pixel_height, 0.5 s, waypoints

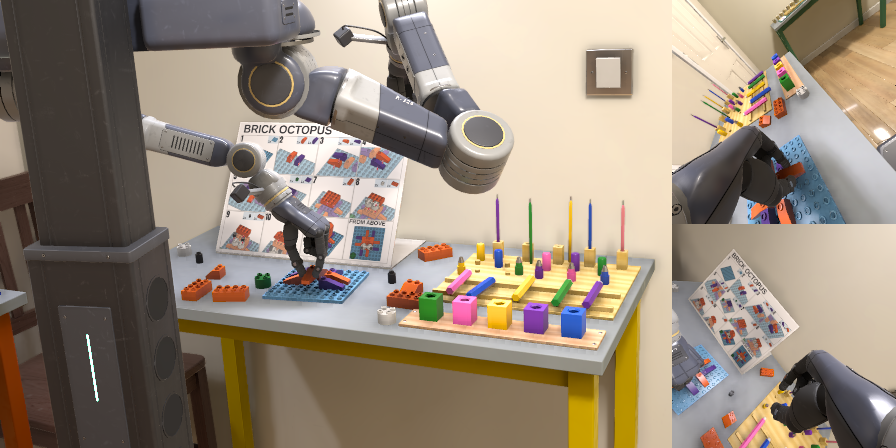R 98 288 1614, 0 100 0, 11 0 99, 9, tips 15 30 124, 15 64 126, 6 43 74, -10 40 66, -22 40 59. L -89 551 1633, 0 100 0, -95 0 32, 3, tips 16 -34 124, 16 -59 125, 6 -45 63, -10 -43 56, -22 -42 51. Base. Camera 600, -2 27 96, 100 7 0

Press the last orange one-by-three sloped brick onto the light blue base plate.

R402125312500500500499t500499500i500499500m500500500r500500500l500500500 L311278032500500500497t502488496i502511496m500500500r500500500l501501500 B500500500
